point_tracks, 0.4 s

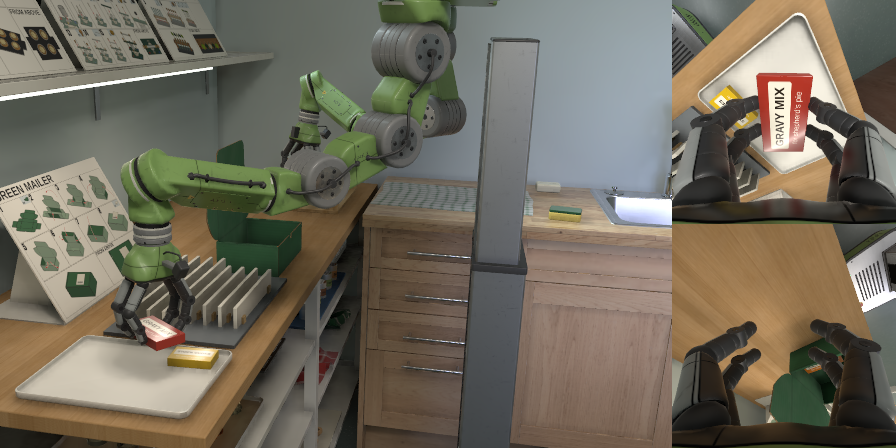R -107 -147 2095, -18 96 21, 69 27 -67, 59, tips 18 -38 146, 18 37 147, -18 38 147, -18 -37 146. L -299 172 1189, -4 97 25, -71 14 -68, 48, tips 18 32 146, 18 -32 146, -18 -32 146, -18 32 146. Base. Camera 1477, 2 -96 -27
0: (305.3, 131.7, 2.070)
1: (289.4, 169.5, 2.121)
2: (307.4, 175.7, 2.069)
3: (0.018, -0.038, 0.146)
4: (0.018, 0.037, 0.147)
5: (-0.018, 0.038, 0.147)
6: (-0.018, -0.037, 0.146)
10: (152.2, 258.0, 1.159)
11: (134.8, 332.6, 1.166)
12: (171.6, 322.5, 1.213)
13: (0.018, 0.032, 0.146)
14: (0.018, -0.032, 0.146)
15: (-0.018, -0.032, 0.146)
16: (-0.018, 0.032, 0.146)
base: (0.000, 0.000, 0.000)

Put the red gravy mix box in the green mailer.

0: (305.3, 131.9, 2.072)
1: (289.3, 169.6, 2.123)
2: (307.4, 175.8, 2.070)
4: (0.018, 0.038, 0.147)
6: (-0.018, -0.038, 0.146)
10: (177.7, 231.2, 1.265)
11: (168.2, 299.6, 1.275)
12: (190.7, 291.4, 1.317)
13: (0.018, 0.015, 0.141)
14: (0.018, -0.007, 0.139)
15: (-0.018, -0.007, 0.139)
16: (-0.018, 0.008, 0.139)
